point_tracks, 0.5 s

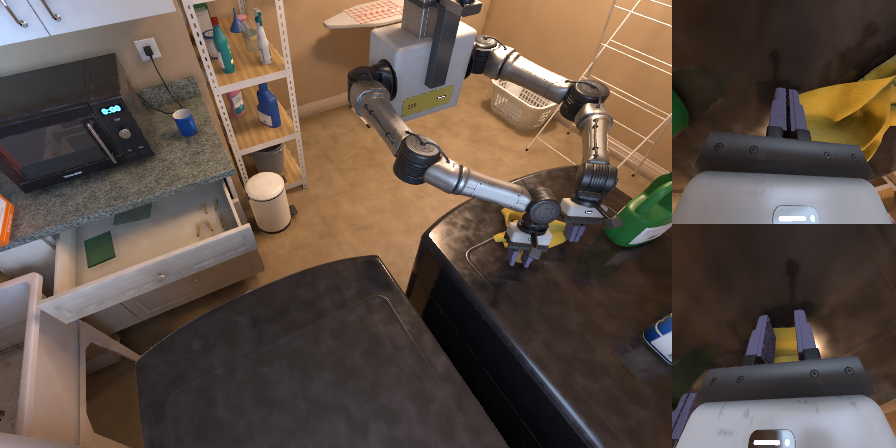R 507 97 931, -2 83 55, -99 -11 13, 27. L 671 31 954, -1 88 48, -100 -5 8, 2. Base. Camera 1088, -3 -62 -78
0: (532.2, 222.0, 0.864)
1: (526.2, 259.1, 0.928)
2: (508.5, 257.0, 0.934)
10: (586.5, 195.4, 0.896)
11: (566.8, 233.7, 0.955)
12: (574.8, 234.2, 0.953)
base: (0.000, 0.000, 0.000)

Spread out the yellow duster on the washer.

0: (531.5, 222.9, 0.867)
1: (520.8, 259.1, 0.933)
2: (512.0, 258.1, 0.936)
10: (586.5, 195.3, 0.896)
11: (567.0, 233.7, 0.955)
12: (574.5, 234.1, 0.953)
